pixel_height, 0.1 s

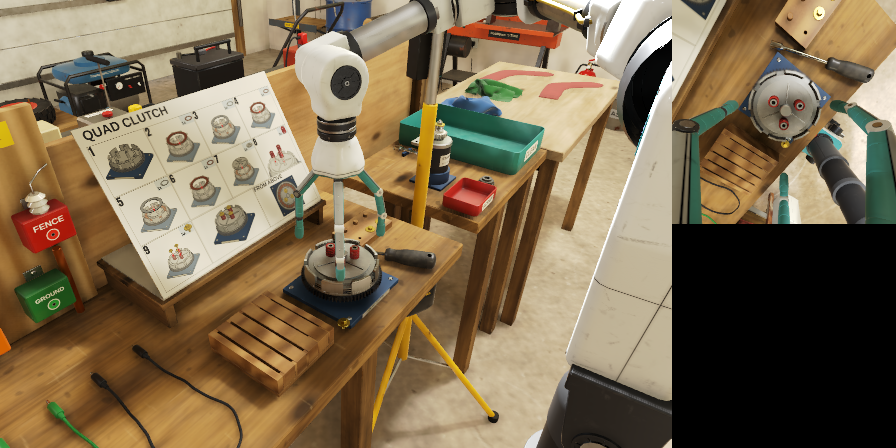R 7 486 681, 3 100 -2, 87 -3 -50, 154, tips 0 -84 200, 73 42 200, -71 41 200. Base. Camera 591, 0 54 84, 100 0 0

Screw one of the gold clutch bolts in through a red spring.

R339238125499462500479t500511500i490494500m510494500 B500500500
